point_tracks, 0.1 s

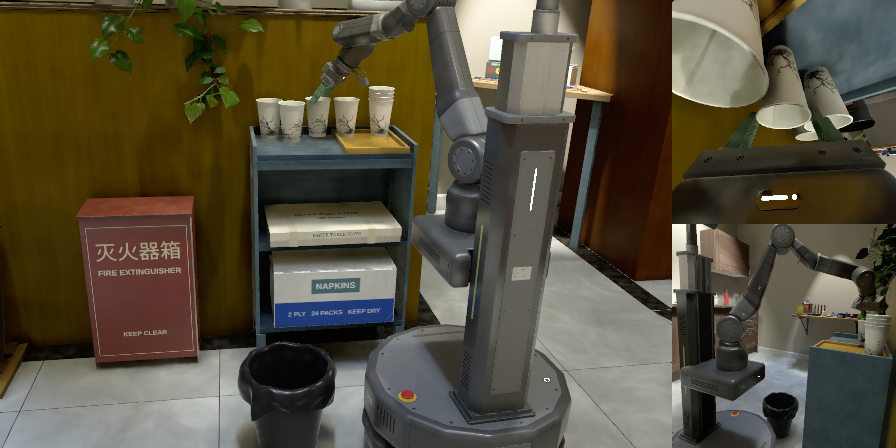R -56 -409 2059, -59 66 46, -34 32 -88, 75. Base. Camera 1229, 3 -94 -35
0: (339.5, 68.6, 2.003)
1: (323.0, 95.1, 2.101)
2: (312.3, 99.3, 2.017)
base: (0.000, 0.000, 0.000)

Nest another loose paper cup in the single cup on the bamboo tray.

0: (339.9, 56.2, 1.991)
1: (323.2, 83.5, 2.088)
2: (312.6, 87.2, 2.005)
